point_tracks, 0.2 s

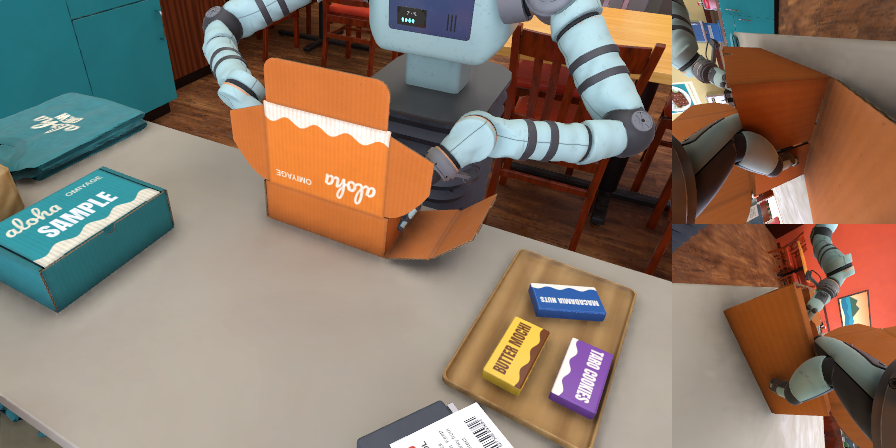R -101 -72 990, -6 98 19, 91 13 -39, 6, tips 14 32 103, 17 51 104, 4 51 104. L 109 0 902, -26 96 -10, 90 21 -37, 0, tips 14 -33 104, 18 -43 105, 6 -43 104. Base. Camera 1373, 1 -80 -60
0: (286.4, 124.0, 0.968)
1: (277.7, 185.6, 0.995)
2: (289.5, 187.0, 0.985)
3: (0.014, 0.032, 0.103)
4: (0.017, 0.051, 0.104)
5: (0.004, 0.051, 0.104)
10: (412.7, 159.2, 0.913)
11: (401.4, 224.2, 0.898)
12: (390.8, 221.8, 0.905)
13: (0.014, -0.033, 0.104)
14: (0.018, -0.043, 0.105)
15: (0.006, -0.043, 0.104)
base: (0.000, 0.000, 0.000)

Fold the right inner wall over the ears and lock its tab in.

0: (289.6, 126.3, 0.975)
1: (279.6, 187.5, 0.997)
2: (288.6, 188.8, 0.989)
3: (0.013, 0.037, 0.102)
4: (0.017, 0.049, 0.104)
5: (0.004, 0.049, 0.104)
10: (412.6, 160.3, 0.914)
11: (401.5, 225.3, 0.899)
12: (390.9, 223.0, 0.906)
13: (0.021, -0.067, 0.084)
14: (0.015, -0.017, 0.090)
15: (0.004, -0.035, 0.100)
